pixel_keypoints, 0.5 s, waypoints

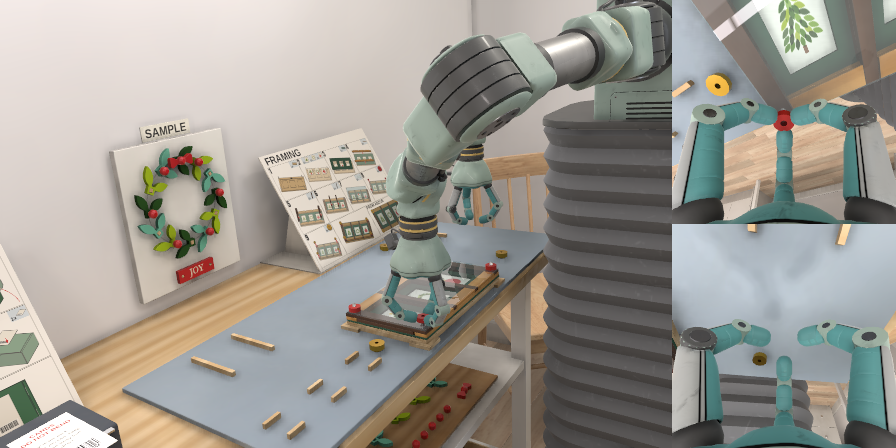R 316 -4 1390, 9 96 28, 86 -21 46, 32, tips 0 -24 132, 21 12 132, -20 12 132. L 143 159 978, 9 95 28, 58 -28 76, 17, tips 0 16 132, 15 -8 132, -14 -8 132. Base. Camera 492, -9 -95 -28

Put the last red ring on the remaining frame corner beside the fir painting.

R635419507629498507644491506t500500500i500500500m500500500 L582541500589639494583648506t500498499i496502498m503501498 B500500500
